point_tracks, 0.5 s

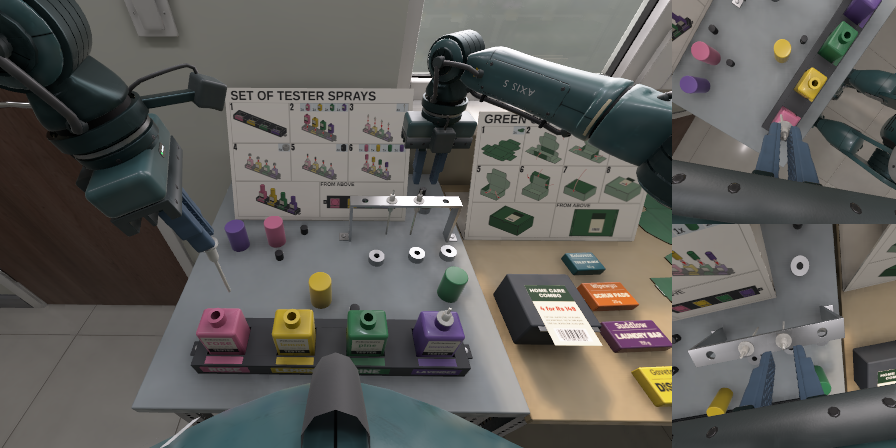R 173 -92 570, 0 72 70, 100 0 0, 23. L -154 12 335, 20 64 74, 34 66 -66, 10. Base. Head 0 45. Camera 506, 0 -71 -70
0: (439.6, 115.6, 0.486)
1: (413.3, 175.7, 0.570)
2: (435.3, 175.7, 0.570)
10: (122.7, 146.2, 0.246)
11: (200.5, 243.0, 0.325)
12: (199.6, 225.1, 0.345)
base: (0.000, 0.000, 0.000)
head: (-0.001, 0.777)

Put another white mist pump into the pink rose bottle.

0: (439.6, 115.7, 0.486)
1: (413.3, 175.7, 0.570)
2: (435.3, 175.7, 0.570)
10: (92.0, 178.0, 0.240)
11: (178.1, 268.6, 0.320)
12: (178.5, 250.8, 0.338)
